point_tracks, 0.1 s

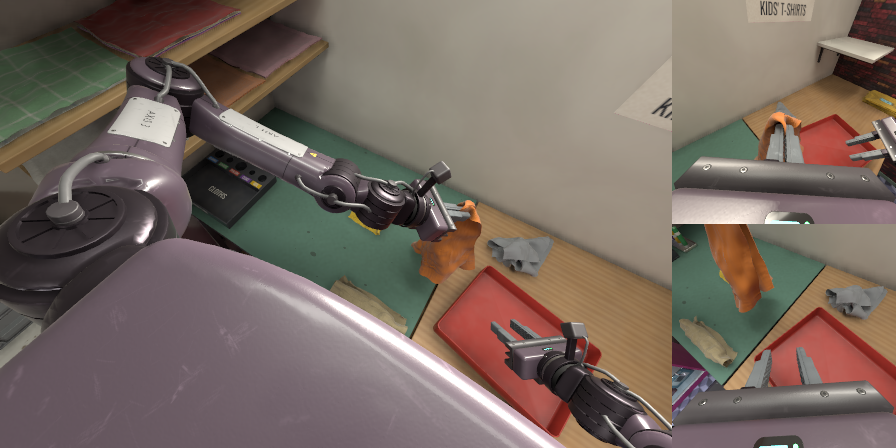R 375 228 595, -8 -20 98, 99 -10 6, 35. L 255 -20 549, 88 6 48, 21 84 -49, 2. Base. Head 35 59. Camera 833, 0 -51 -86
0: (551.8, 365.2, 0.478)
1: (493.0, 327.7, 0.593)
2: (516.9, 324.8, 0.596)
10: (416.8, 208.1, 0.492)
11: (462.4, 217.6, 0.544)
12: (457.7, 208.7, 0.555)
base: (0.000, 0.000, 0.000)
head: (0.608, 1.037)

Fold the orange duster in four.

0: (553.4, 365.5, 0.474)
1: (494.7, 330.9, 0.592)
2: (518.9, 328.6, 0.594)
10: (418.3, 219.4, 0.509)
11: (462.3, 228.5, 0.561)
12: (457.6, 219.2, 0.572)
